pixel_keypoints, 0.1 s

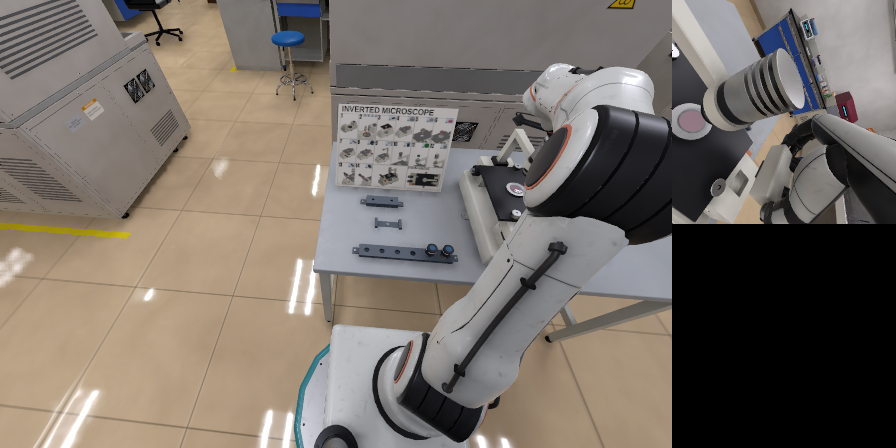R 576 -39 620, -1 91 41, 100 3 -4, 94, tips 22 8 177, 34 123 178, 9 123 178, -14 61 80, -31 59 72. Base. Camera 1435, 0 -60 -80

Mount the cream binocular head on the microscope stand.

R731419542692486535731490535t500538496i499480499m500483498r500500499l501500500 B500500500
